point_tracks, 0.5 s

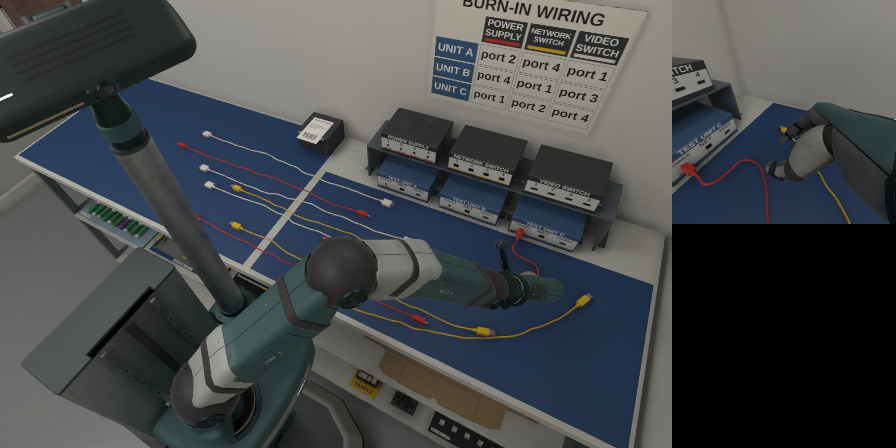R 461 127 949, 33 -5 94, 92 25 -30, 19, tips 15 23 125, 15 71 126, 6 43 74. Base. Camera 1819, -10 -61 -78
0: (545.1, 289.1, 0.835)
1: (528.1, 276.3, 0.955)
2: (546.3, 281.3, 0.943)
3: (0.015, 0.023, 0.125)
4: (0.015, 0.071, 0.126)
5: (0.006, 0.043, 0.074)
base: (0.000, 0.000, 0.000)

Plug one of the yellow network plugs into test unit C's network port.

0: (590.5, 330.0, 0.819)
1: (574.4, 310.9, 0.935)
2: (593.5, 318.7, 0.920)
4: (0.015, 0.070, 0.125)
